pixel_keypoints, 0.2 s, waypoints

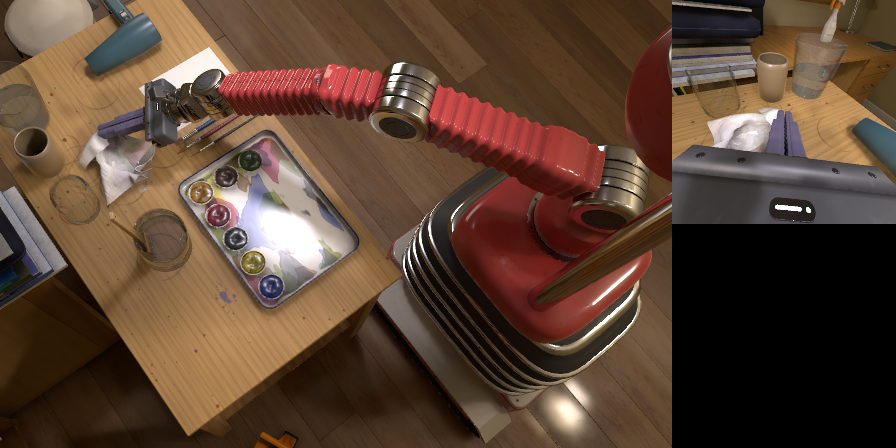R -485 -196 1457, -91 21 35, -10 -94 32, 2. Camera 2126, 7 -32 -94

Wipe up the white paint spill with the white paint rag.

R314326483268356485268346483
